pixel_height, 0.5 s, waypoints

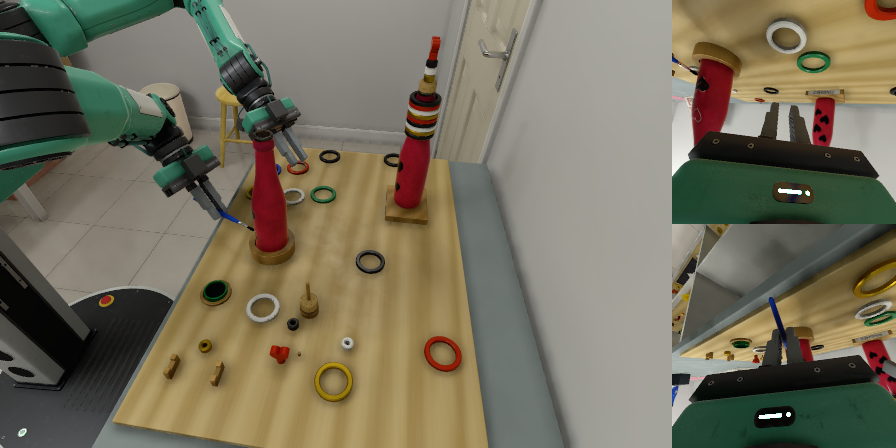R -233 480 545, 52 78 -35, 56 -1 83, 8. L -79 422 651, 56 61 -56, 70 1 71, 16. Base. Camera 542, 0 69 73, 100 -1 0

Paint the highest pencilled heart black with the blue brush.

R218216058501498501492 L296157120500499501500 B500499500
